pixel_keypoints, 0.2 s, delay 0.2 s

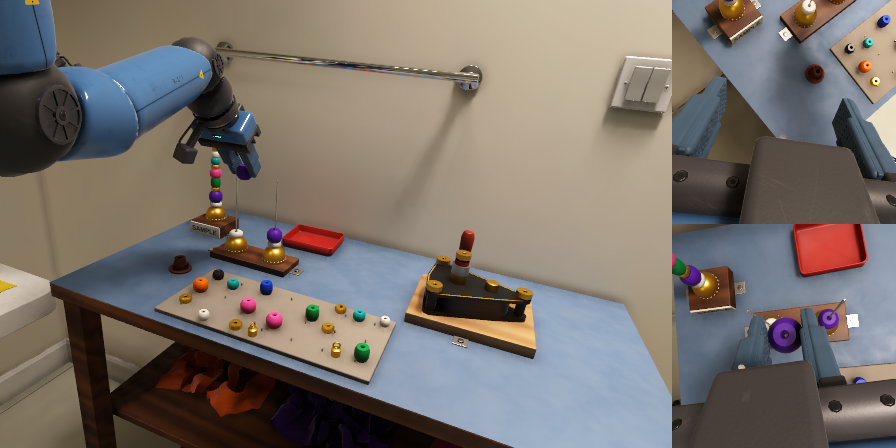R -168 -107 777, 13 51 85, 94 20 -27, 29. L -403 -160 752, 52 69 51, 36 37 -86, 94. Camera 399, 10 -93 -36

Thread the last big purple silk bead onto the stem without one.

R376322546397391534406394543 L217279500
